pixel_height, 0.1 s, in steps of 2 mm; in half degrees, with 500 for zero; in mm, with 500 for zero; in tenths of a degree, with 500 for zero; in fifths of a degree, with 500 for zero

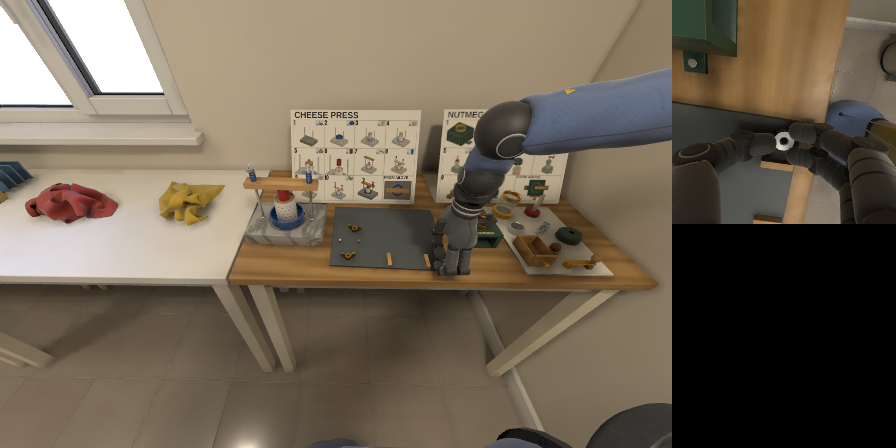R 276 517 412, 0 100 0, 4 0 -100, 12, tips 0 -20 158, 15 15 161, -15 14 160. Base. Head -6 42. Camera 1349, 0 68 74, 100 0 0

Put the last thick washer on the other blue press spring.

R441257425500500499488t500509496i500491495m500492496 B500500500
